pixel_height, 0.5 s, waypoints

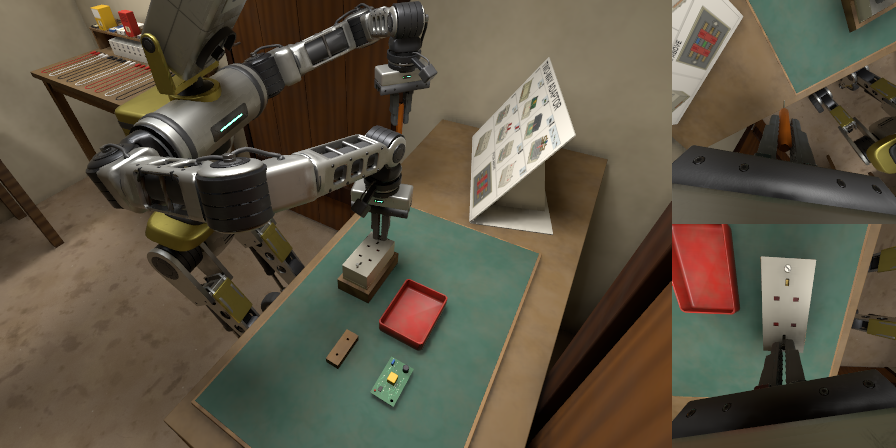R 65 565 572, 0 100 0, -95 0 32, 6. L 126 432 815, 0 100 1, -97 1 -24, 15. Base. Camera 668, -3 68 73, 100 5 0

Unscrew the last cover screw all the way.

R379232103500366500494 L399117236500500500485 B500500500
